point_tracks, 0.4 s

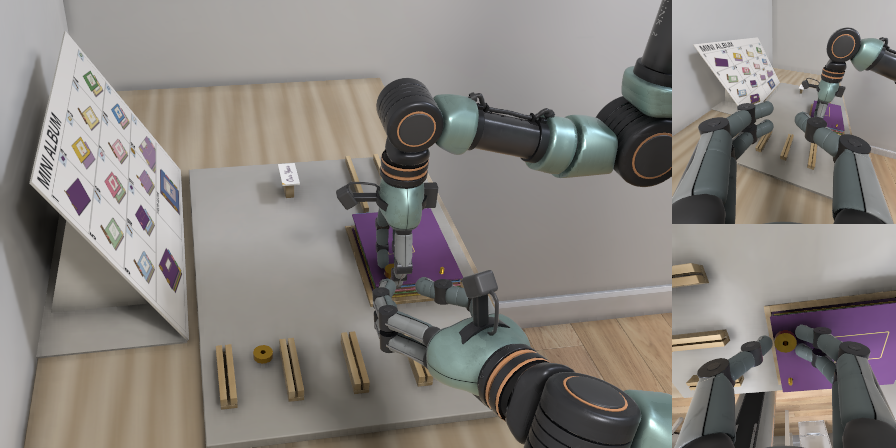R 80 59 1099, -3 81 59, -12 -59 80, 25, tips 0 -22 146, 12 21 147, -12 20 146. L 71 69 776, -46 -36 81, 89 -25 39, 23, tips 0 21 145, 12 -20 146, -12 -19 146. Base. Camera 1554, 3 -81 -59
0: (400.5, 193.3, 1.029)
1: (396.2, 276.7, 1.081)
2: (390.5, 256.0, 1.117)
3: (0.000, -0.022, 0.146)
4: (0.012, 0.021, 0.147)
5: (-0.012, 0.020, 0.146)
10: (483.9, 356.0, 0.678)
11: (427.3, 287.7, 0.784)
12: (389.3, 300.4, 0.767)
13: (0.000, 0.021, 0.145)
14: (0.012, -0.020, 0.146)
15: (-0.012, -0.019, 0.146)
base: (0.000, 0.000, 0.000)

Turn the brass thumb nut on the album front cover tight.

0: (401.1, 192.7, 1.029)
1: (409.2, 271.5, 1.090)
2: (379.5, 259.7, 1.109)
5: (-0.012, 0.021, 0.146)
10: (483.7, 355.9, 0.678)
11: (427.1, 287.8, 0.784)
12: (389.0, 300.5, 0.767)
